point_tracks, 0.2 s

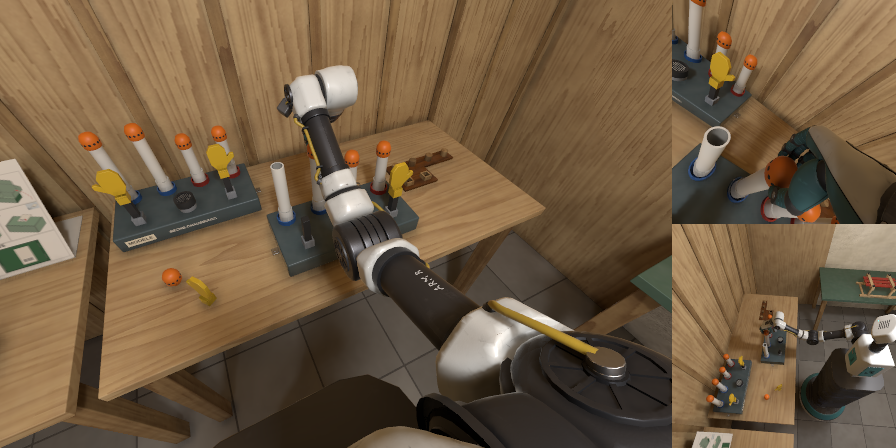R -56 -200 755, 0 66 75, -42 -68 60, 37, tips 15 20 124, 21 72 126, 4 72 125, -12 65 122, -27 67 109. Base. Head -25 48. Camera 721, 0 -66 -75
0: (310.8, 103.4, 0.664)
1: (317.8, 153.3, 0.737)
2: (309.8, 142.0, 0.772)
3: (0.015, 0.020, 0.124)
4: (0.021, 0.072, 0.126)
5: (0.004, 0.072, 0.125)
6: (-0.012, 0.065, 0.122)
7: (-0.027, 0.067, 0.109)
base: (0.000, 0.000, 0.000)
head: (-0.435, 0.839)

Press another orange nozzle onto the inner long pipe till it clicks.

0: (311.1, 105.2, 0.667)
1: (317.0, 153.1, 0.745)
2: (311.1, 144.9, 0.770)
3: (0.017, 0.043, 0.118)
4: (0.020, 0.057, 0.122)
5: (0.005, 0.065, 0.123)
